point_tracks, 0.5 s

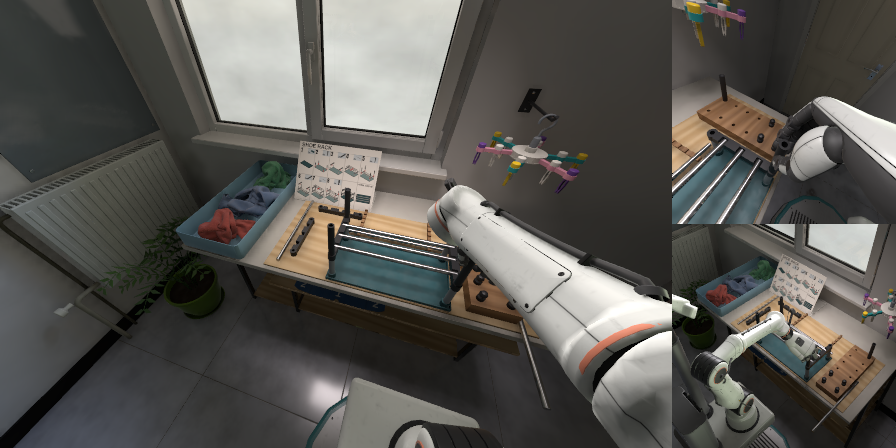R 365 103 603, 7 48 88, 99 10 -13, 12, tips 21 49 176, 34 81 178, 9 83 178, -14 61 80, -31 59 72. Base. Camera 731, 0 -74 -68
0: (495.7, 243.5, 0.497)
1: (464.5, 260.6, 0.605)
2: (477.0, 261.9, 0.601)
3: (0.021, 0.049, 0.176)
4: (0.034, 0.081, 0.178)
5: (0.009, 0.083, 0.178)
6: (-0.014, 0.061, 0.080)
7: (-0.031, 0.059, 0.072)
base: (0.000, 0.000, 0.000)

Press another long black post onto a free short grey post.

0: (492.0, 249.3, 0.509)
1: (464.4, 265.4, 0.615)
2: (472.2, 266.3, 0.612)
3: (0.024, 0.078, 0.166)
4: (0.031, 0.068, 0.173)
5: (0.008, 0.068, 0.172)
6: (-0.014, 0.061, 0.079)
7: (-0.031, 0.059, 0.073)
